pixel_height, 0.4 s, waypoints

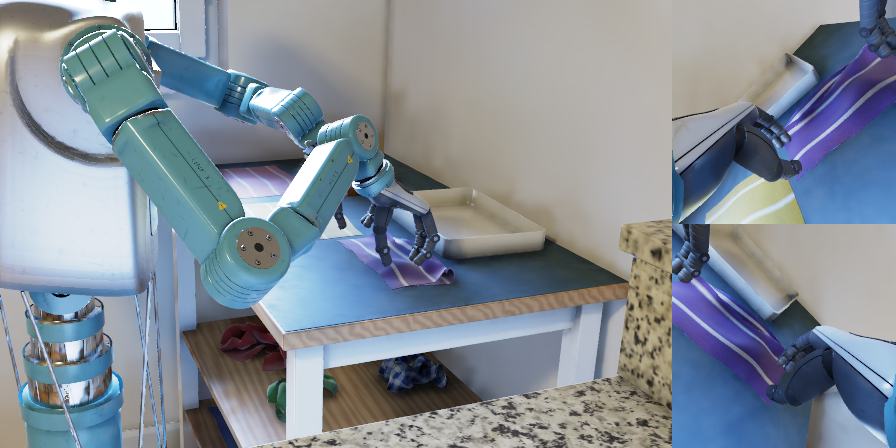R 114 462 1273, -1 100 0, 93 1 37, 34, tips 15 23 124, 21 72 125, 4 72 125. L 43 463 1457, 0 100 0, -93 0 -36, 32, tips 15 -24 124, 21 -70 125, 4 -72 125. Base. Camera 508, 1 31 95, 100 -2 0

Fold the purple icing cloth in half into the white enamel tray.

R399270019500501500497t500500500i500498501m500498501 L353232020500501500499t500501500i500500500m500502500 B500500500
